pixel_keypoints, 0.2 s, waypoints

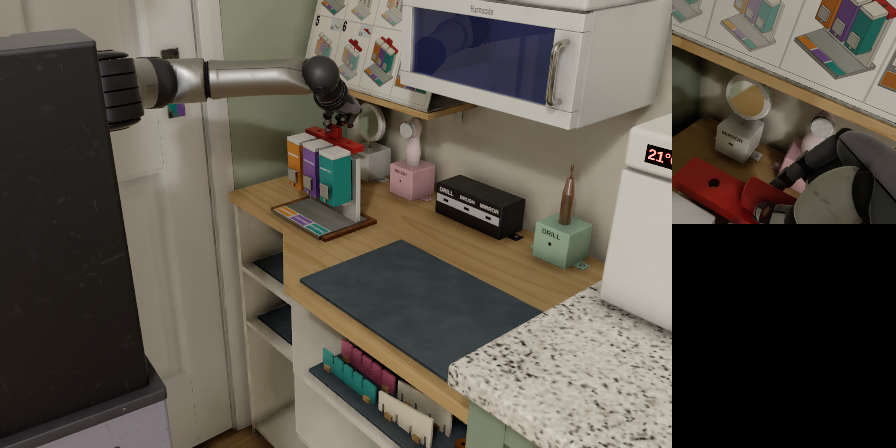R -5 -201 1409, -28 58 77, 81 -29 51, 3, tips 13 29 105, 13 50 105, 5 38 53, -8 36 47. Base. Camera 1365, -1 -90 -43

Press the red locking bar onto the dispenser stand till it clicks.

R513299504493363505500361502t501512496i501490497m500499501r500499501 B500500500
